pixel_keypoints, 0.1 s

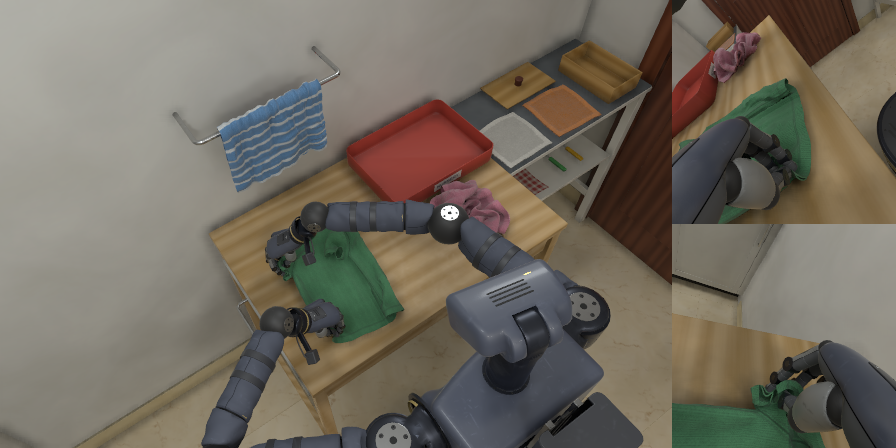R -134 115 1457, 9 57 81, -100 7 6, 0, tips 16 53 119, 30 55 124, 4 59 125, -13 52 122, -28 53 109. L -11 271 1351, 13 55 83, -80 55 -25, 0, tips 15 -52 119, 23 -58 125, 2 -56 125, -13 -51 122, -28 -53 109. Base. Camera 2099, -8 -58 -81

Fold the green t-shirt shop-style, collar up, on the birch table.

R445519494457556494446558494t504525483i489482491m500487494r500500500l500501500 L490628496493662496499655497t506474482i497524489m502512494r500500500l500500500 B500500500
